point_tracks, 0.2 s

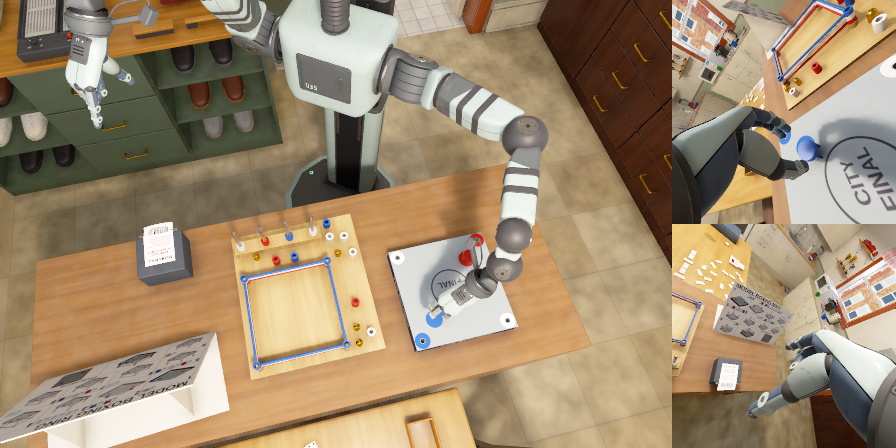R -382 -210 755, 1 40 92, -38 85 -36, 61, tips 13 -11 103, 13 89 104, 5 36 63, -8 34 55. L 257 192 1041, 2 40 91, 86 -48 19, 45, tips 13 -11 105, 20 -67 106, 5 -68 105, -8 -34 56. Base. Camera 1137, -1 -40 -92
0: (73.7, 47.0, 0.645)
1: (125.5, 83.3, 0.770)
2: (98.9, 118.4, 0.741)
3: (0.013, -0.011, 0.103)
4: (0.013, 0.089, 0.104)
5: (0.005, 0.036, 0.063)
6: (-0.008, 0.034, 0.055)
10: (455.3, 290.6, 0.931)
11: (454.6, 297.0, 1.047)
12: (432.5, 311.0, 1.035)
13: (0.013, -0.011, 0.105)
14: (0.020, -0.067, 0.106)
15: (0.005, -0.068, 0.105)
16: (-0.008, -0.034, 0.056)
base: (0.000, 0.000, 0.000)

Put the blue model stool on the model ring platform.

0: (73.7, 46.8, 0.645)
1: (125.6, 83.1, 0.770)
2: (98.8, 118.4, 0.740)
3: (0.013, -0.010, 0.103)
5: (0.005, 0.037, 0.063)
6: (-0.008, 0.033, 0.056)
10: (454.2, 291.4, 0.940)
11: (453.6, 297.7, 1.056)
12: (431.7, 311.6, 1.043)
13: (0.012, -0.011, 0.105)
15: (0.005, -0.069, 0.105)
